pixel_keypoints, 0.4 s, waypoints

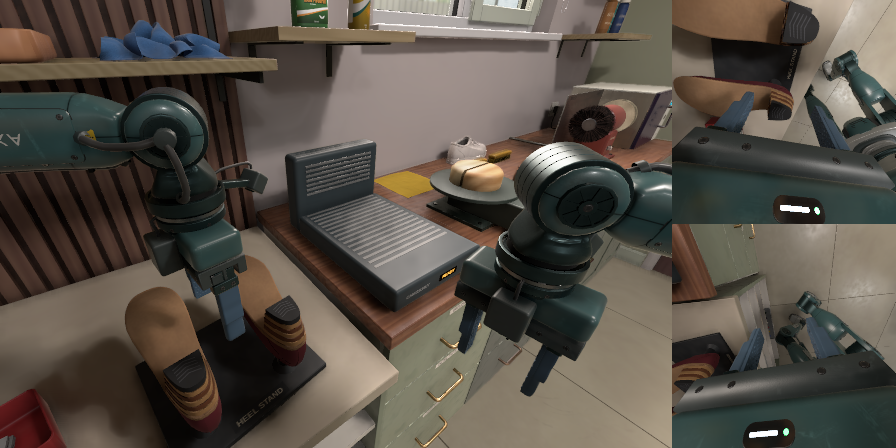R 181 153 342, 0 87 49, 68 36 -64, 60. L -144 98 366, 0 87 50, 69 36 -63, 80. Base. Head 0 30. Camera 1315, 0 -87 -50

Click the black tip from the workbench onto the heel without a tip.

done
